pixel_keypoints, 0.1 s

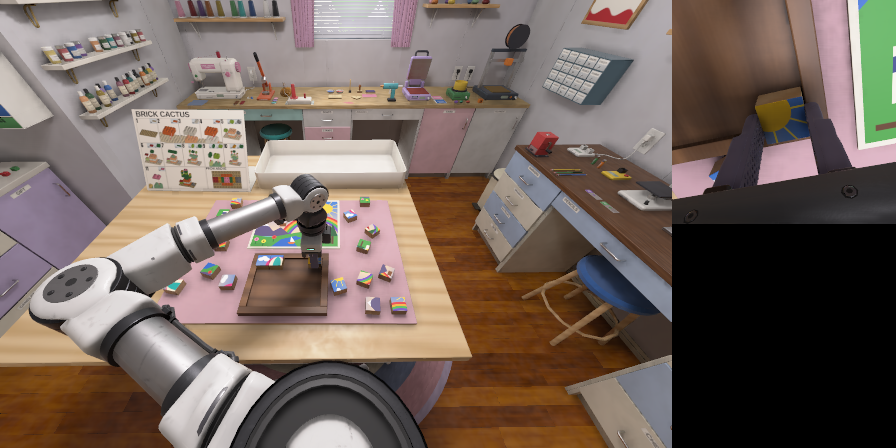R -58 93 651, -1 71 71, 0 -71 71, 35. Base. Camera 581, 0 -71 -71

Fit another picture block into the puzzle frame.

R476507512479561516479540506 B500500500
